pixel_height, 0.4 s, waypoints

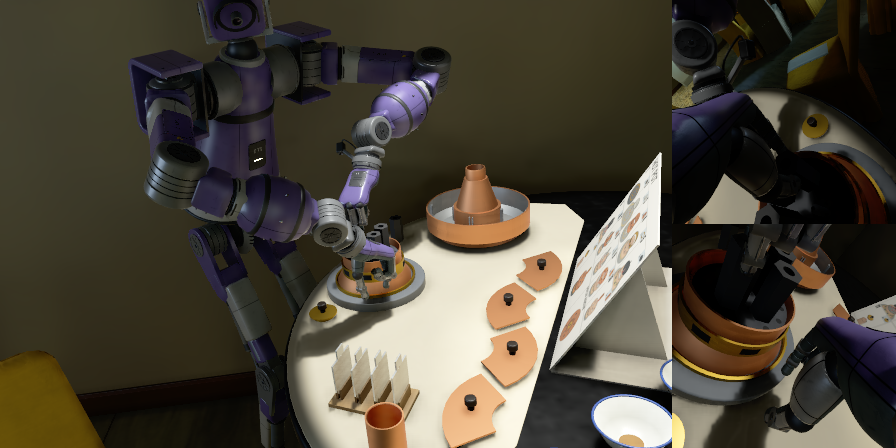R -3 646 1119, -1 100 0, 79 1 61, 27, tips 14 18 124, 15 75 126, 6 43 74, -10 40 66. L -30 561 1227, 0 100 0, 45 0 89, 14, tips 15 -26 124, 15 -65 125, 7 -45 64, -10 -42 56. Base. Camera 712, -5 40 91, 99 14 0

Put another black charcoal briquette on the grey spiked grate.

R375287066500500500501t500500500i500500500m500500500r500500500 L356233146500500500502t500502500i500499500m500500500r500500500
